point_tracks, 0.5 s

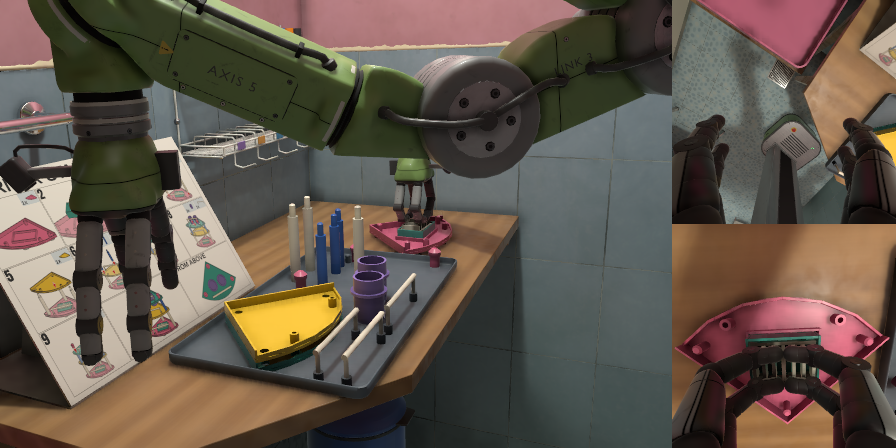R 170 -2 1364, 6 97 22, -45 22 -86, 0, tips 18 -8 130, 18 7 130, -18 8 130, -18 -8 130. L -174 72 557, 4 96 27, -10 -27 96, 126, tips 18 74 147, 18 -74 147, -18 -74 147, -18 74 147. Base. Camera 409, -4 -96 -27
0: (413.1, 165.9, 1.338)
1: (416.4, 220.9, 1.373)
2: (413.2, 223.0, 1.356)
3: (0.018, -0.008, 0.130)
4: (0.018, 0.007, 0.130)
5: (-0.018, 0.008, 0.130)
6: (-0.018, -0.008, 0.130)
10: (117.3, 170.0, 0.524)
11: (149.7, 277.0, 0.627)
12: (115.7, 343.6, 0.487)
13: (0.018, 0.074, 0.147)
14: (0.018, -0.074, 0.147)
15: (-0.018, -0.074, 0.147)
16: (-0.018, 0.074, 0.147)
base: (0.000, 0.000, 0.000)

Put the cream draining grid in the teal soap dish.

0: (415.2, 171.8, 1.336)
1: (416.9, 226.2, 1.376)
2: (413.5, 228.6, 1.358)
3: (0.018, -0.009, 0.130)
4: (0.018, 0.008, 0.130)
5: (-0.018, 0.009, 0.130)
6: (-0.018, -0.009, 0.130)
10: (117.1, 170.1, 0.524)
11: (149.7, 276.9, 0.627)
12: (115.7, 343.7, 0.487)
